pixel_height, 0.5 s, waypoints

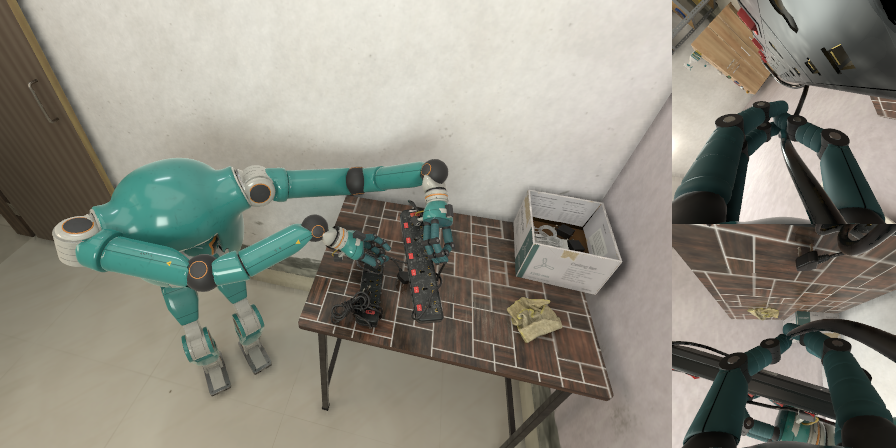R 143 789 700, 84 54 3, -3 -1 100, 3, tips 0 0 142, 12 7 147, -12 33 147. L 265 687 607, 0 51 -86, 80 52 31, 0, tips 0 -3 139, 12 -4 143, -12 -2 143. Camera 972, 0 68 73, 100 0 0

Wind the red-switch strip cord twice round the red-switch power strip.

R383259172500500500497t500512493i500484492m500499500 L442262266500500500500t500487492i500514493m500513493
